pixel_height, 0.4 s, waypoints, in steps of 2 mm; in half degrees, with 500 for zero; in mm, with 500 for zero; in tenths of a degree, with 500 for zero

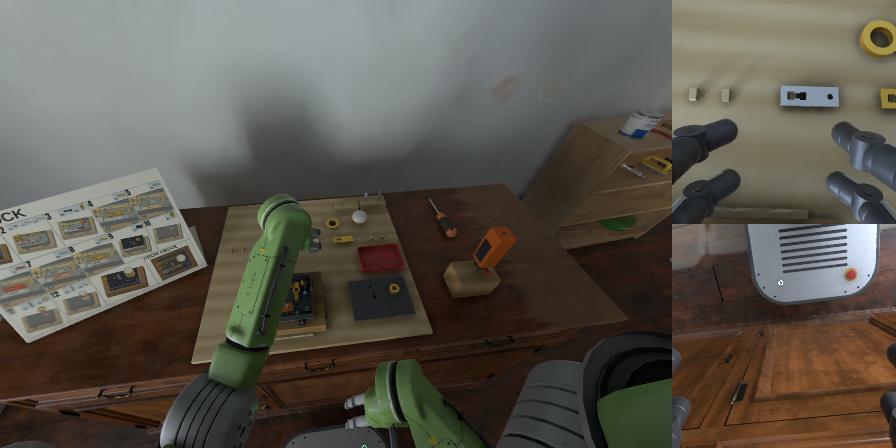R 101 715 83, 0 100 0, -100 0 -3, 126, tips 18 -74 147, 18 74 147, -18 74 147, -18 -74 147. L -106 549 438, -6 87 48, 99 0 12, 59, tips 18 37 147, 18 -37 146, -18 -37 146, -18 37 147. Base. Camera 1600, 0 73 68, 100 0 0

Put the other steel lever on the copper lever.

R380412443500500500500 L306229510502500500499t500500500i500500500m500500500r500500500 B500500500
